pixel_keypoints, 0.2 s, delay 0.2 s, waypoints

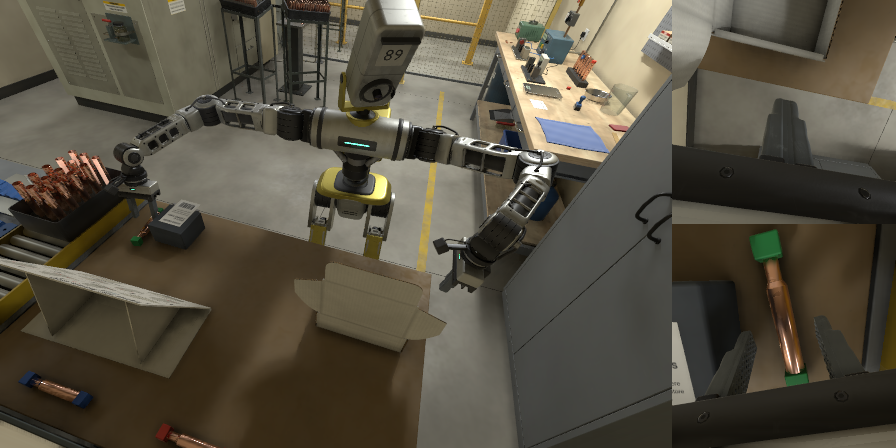R -633 -30 1042, -9 84 54, -99 -12 3, 55. L 264 150 758, -25 65 72, 29 -66 70, 0. Base. Camera 1630, 7 -71 -70

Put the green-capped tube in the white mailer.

R305452526323503519302498519 L636550499608585503607598496 B500500500
